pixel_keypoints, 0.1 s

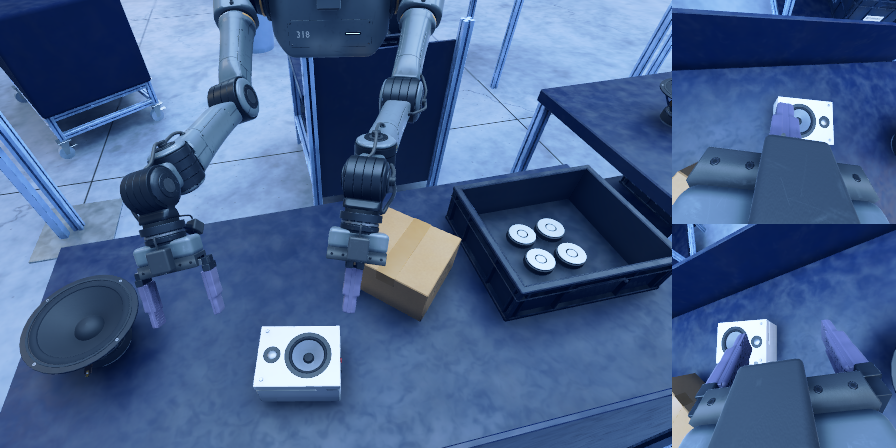R -247 147 627, 24 97 11, -97 23 4, 94. L 22 132 621, -13 99 5, -99 -13 1, 0. Base. Camera 788, -2 -68 -73

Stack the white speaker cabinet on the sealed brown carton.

R336538523 L522522523 B500500500
